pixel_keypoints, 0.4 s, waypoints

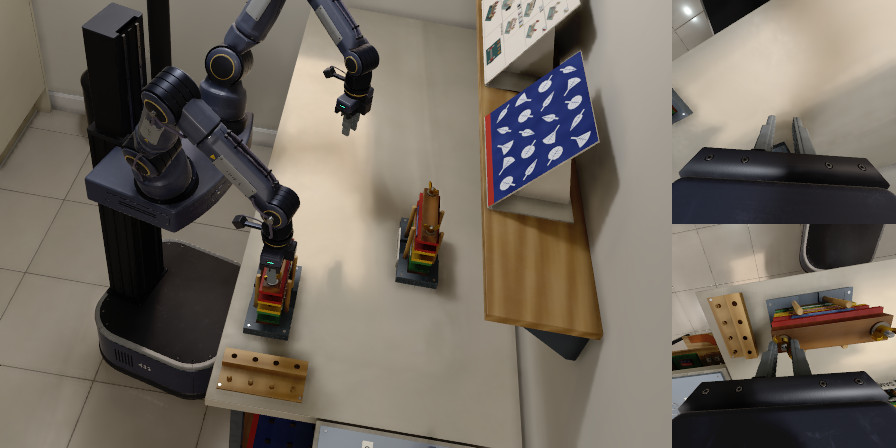R -145 116 1717, -13 68 72, 18 -70 69, 19. L 37 -263 2043, -13 68 72, 59 -53 60, 24. Base. Camera 1535, 13 -68 -72

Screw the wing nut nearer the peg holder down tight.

R441522500429580500446566499 L519304500517351500508361500 B500500500
